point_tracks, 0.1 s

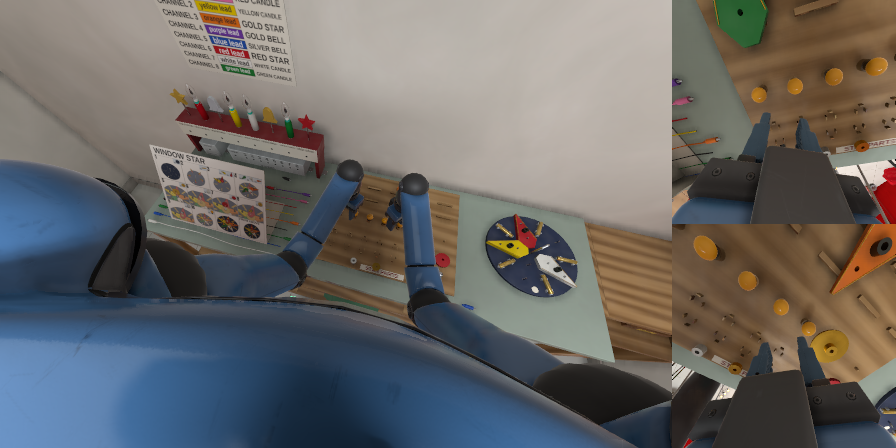R 213 -2 846, 0 45 89, 84 -48 25, 38. L 40 -44 868, 0 46 89, 76 58 -29, 38. Base. Camera 851, 0 -45 -89
0: (402.8, 205.1, 0.739)
1: (387.8, 226.3, 0.839)
2: (400.3, 218.5, 0.853)
10: (347.5, 192.6, 0.761)
11: (352.0, 215.7, 0.859)
12: (339.8, 206.8, 0.876)
base: (0.000, 0.000, 0.000)

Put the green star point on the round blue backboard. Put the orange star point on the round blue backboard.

0: (402.8, 203.8, 0.741)
1: (387.9, 224.5, 0.843)
2: (400.9, 217.3, 0.855)
10: (347.1, 191.3, 0.765)
11: (351.9, 214.2, 0.864)
12: (339.7, 205.4, 0.881)
